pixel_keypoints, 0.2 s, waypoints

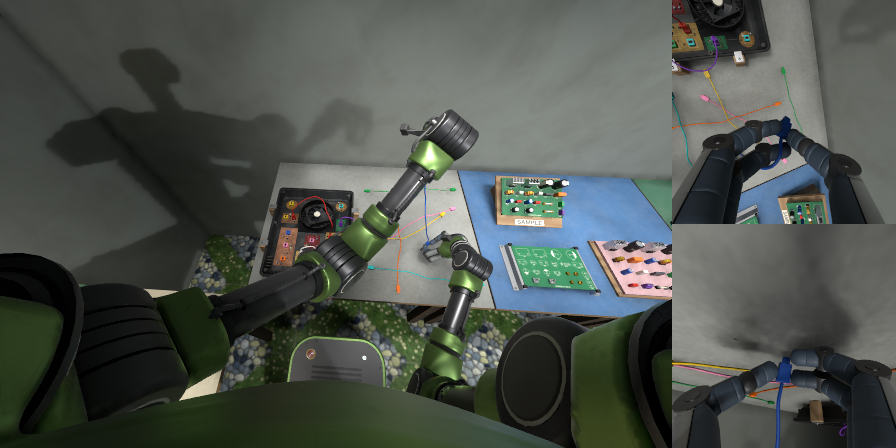R 340 81 873, -35 8 93, -65 70 -30, 11, tips 0 -14 129, 12 14 130, -12 13 130. L 233 -191 691, -6 19 98, 35 -91 20, 0, tips 0 10 146, 12 -11 144, -12 1 138. Base. Camera 802, 0 -52 -85

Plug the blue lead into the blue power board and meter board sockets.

R616531500593524502586537498t500494500i500504500m500506500 L597368500t500480491i500522488m500504498 B500500500
